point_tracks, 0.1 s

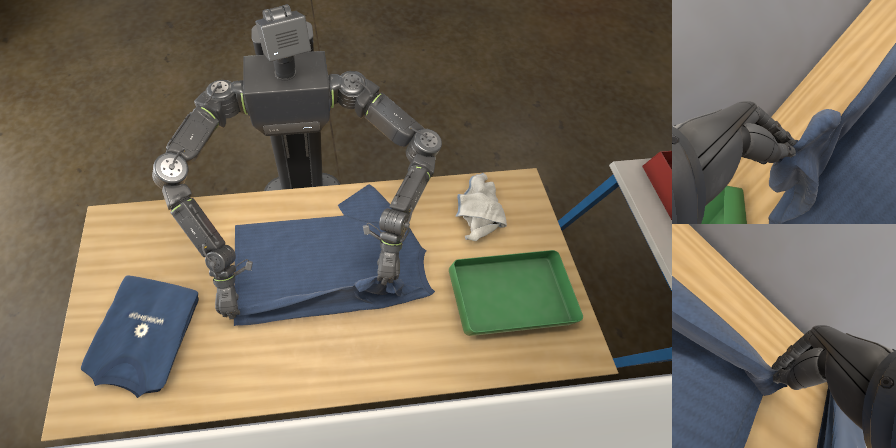R -321 282 1240, 1 58 81, 10 81 -58, 0, tips 11 32 105, 19 42 106, 5 43 106, -11 38 102, -23 40 92. L 141 168 1209, -2 53 85, 11 -84 53, 0, tips 12 -34 105, 19 -44 106, 4 -43 106, -11 -38 102, -23 -40 92. Base. Camera 1320, 1 -44 -90
0: (226.4, 294.6, 1.143)
1: (235.3, 307.6, 1.246)
2: (235.0, 313.5, 1.235)
3: (0.011, 0.032, 0.105)
4: (0.019, 0.042, 0.106)
5: (0.005, 0.043, 0.106)
6: (-0.011, 0.038, 0.102)
7: (-0.023, 0.040, 0.092)
10: (385.1, 259.1, 1.108)
11: (380.3, 273.6, 1.214)
12: (380.0, 279.4, 1.204)
13: (0.012, -0.034, 0.105)
14: (0.019, -0.044, 0.106)
15: (0.004, -0.043, 0.106)
16: (-0.011, -0.038, 0.102)
17: (-0.023, -0.040, 0.092)
base: (0.000, 0.000, 0.000)

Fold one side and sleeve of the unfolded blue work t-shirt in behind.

0: (227.8, 291.4, 1.153)
1: (236.4, 305.3, 1.255)
2: (236.1, 311.0, 1.244)
3: (0.018, 0.072, 0.080)
4: (0.014, 0.019, 0.093)
5: (0.004, 0.030, 0.099)
10: (383.6, 252.3, 1.131)
11: (378.9, 267.4, 1.237)
12: (378.7, 273.1, 1.226)
13: (0.019, -0.074, 0.079)
14: (0.015, -0.019, 0.093)
15: (0.004, -0.029, 0.098)
16: (-0.011, -0.039, 0.102)
